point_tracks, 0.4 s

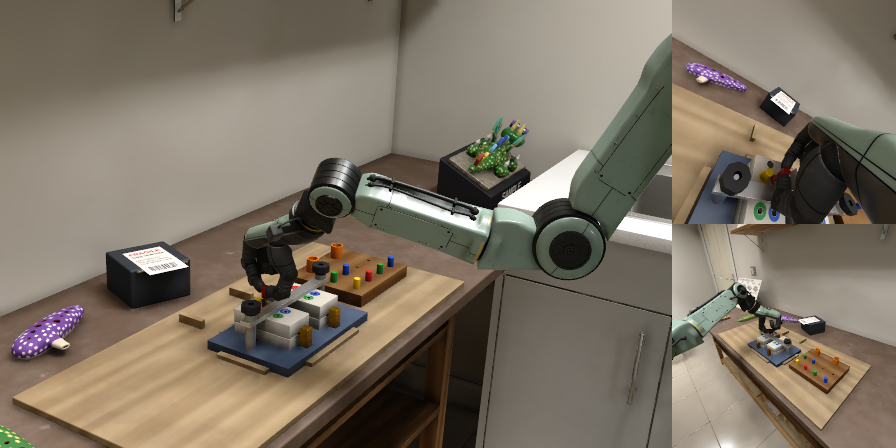R -117 116 1426, -10 91 39, -63 -36 69, 1, tips 22 40 128, 25 66 130, 8 54 75, -13 52 68. Base. Camera 1477, 5 -94 -33
0: (269.7, 226.8, 1.379)
1: (268.2, 295.6, 1.419)
2: (261.0, 290.3, 1.433)
3: (0.022, 0.040, 0.128)
4: (0.025, 0.066, 0.130)
5: (0.008, 0.054, 0.075)
6: (-0.013, 0.052, 0.068)
base: (0.000, 0.000, 0.000)

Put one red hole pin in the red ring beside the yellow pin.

0: (269.5, 235.2, 1.384)
1: (267.9, 303.4, 1.424)
2: (261.0, 298.3, 1.438)
3: (0.023, 0.048, 0.125)
4: (0.026, 0.059, 0.127)
